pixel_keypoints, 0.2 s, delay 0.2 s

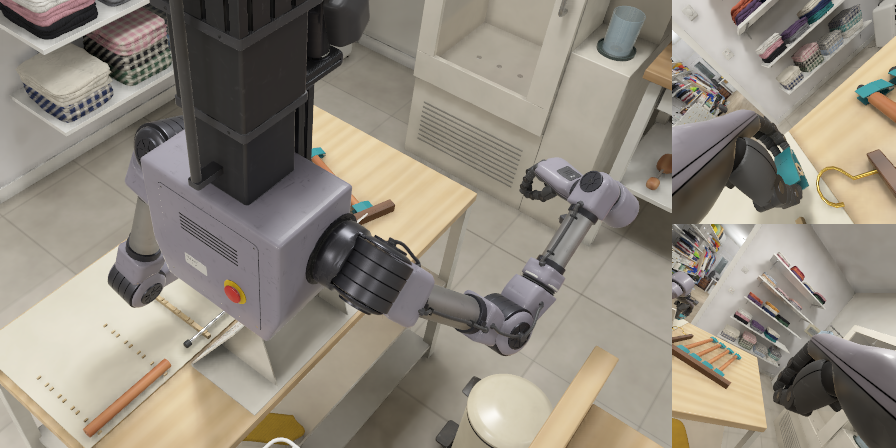R 413 -72 1596, -31 27 91, -43 -90 12, 0, tips 15 41 124, 21 51 125, 5 49 125, -12 41 60, -27 39 55. L -319 -40 1873, -9 66 75, 69 58 -42, 46, tips 15 -16 124, 23 -78 125, 5 -78 125, -11 -40 60, -27 -37 55. Base. Camera 2231, 5 -68 -73

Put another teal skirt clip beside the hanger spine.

R721421500692457500686441500t500503499i500498499m500500500r500500500l500500500 L398412514402471513395451513t501494499i500504499m500504499r500500499l500499498 B500500500
